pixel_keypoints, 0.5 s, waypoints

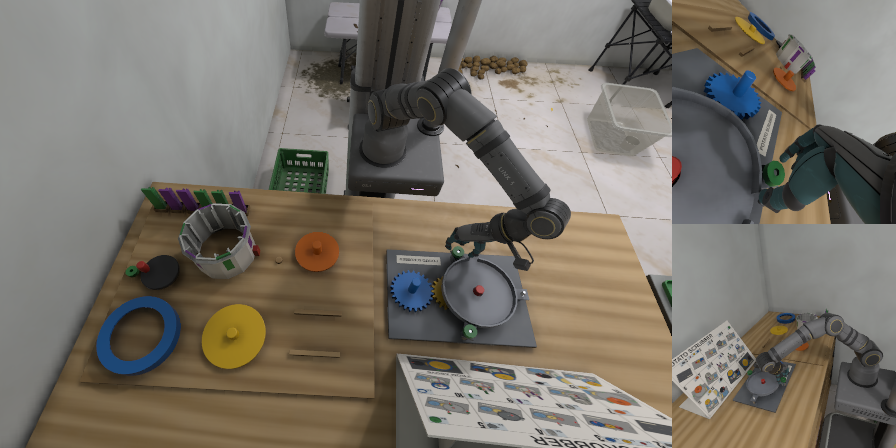R 301 64 811, 0 53 85, -92 -33 20, 27, tips 13 11 105, 12 64 105, 5 37 62. Base. Camera 1621, 0 -53 -85

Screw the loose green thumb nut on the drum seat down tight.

R641497493630536500614536489t500504500i500500500m500500500 B500500500
